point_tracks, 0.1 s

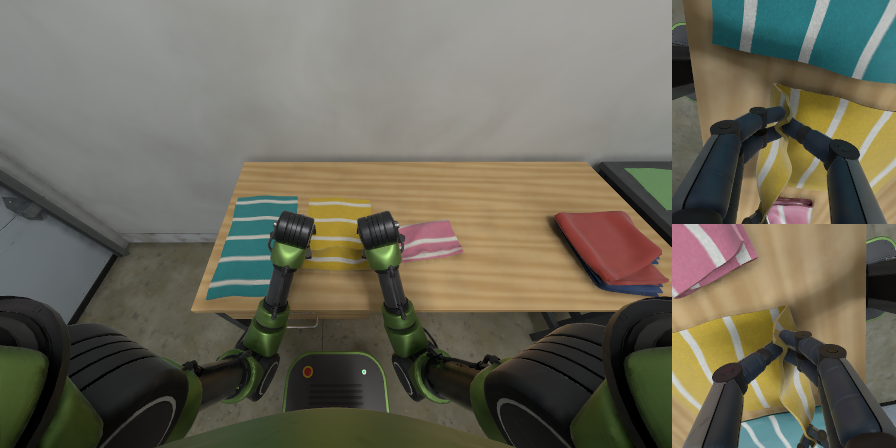R 104 90 712, 0 59 81, -20 79 -58, 0, tips 0 -8 146, 12 3 148, -12 3 146. L -98 88 724, 0 59 81, -10 -80 59, 0, tips 0 6 141, 12 -7 144, -12 -6 144. Base. Head 0 54. Camera 1534, 0 -58 -81
0: (372.8, 230.0, 0.615)
1: (368.0, 248.7, 0.717)
2: (367.3, 254.1, 0.706)
3: (0.000, -0.008, 0.146)
4: (0.012, 0.003, 0.148)
5: (-0.012, 0.003, 0.146)
10: (299.8, 229.1, 0.627)
11: (304.5, 247.6, 0.730)
12: (304.6, 253.0, 0.718)
13: (0.000, 0.006, 0.141)
14: (0.012, -0.007, 0.144)
15: (-0.012, -0.006, 0.144)
base: (0.000, 0.000, 0.000)
head: (0.001, 0.950)

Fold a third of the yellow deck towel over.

0: (371.9, 218.8, 0.647)
1: (367.6, 240.0, 0.746)
2: (367.0, 244.9, 0.734)
3: (0.000, 0.017, 0.132)
4: (0.012, -0.018, 0.136)
5: (-0.012, -0.015, 0.137)
10: (302.4, 218.8, 0.656)
11: (306.4, 239.7, 0.755)
12: (306.6, 244.6, 0.743)
13: (0.000, -0.008, 0.134)
14: (0.012, 0.006, 0.138)
15: (-0.012, 0.007, 0.138)
head: (-0.002, 0.950)
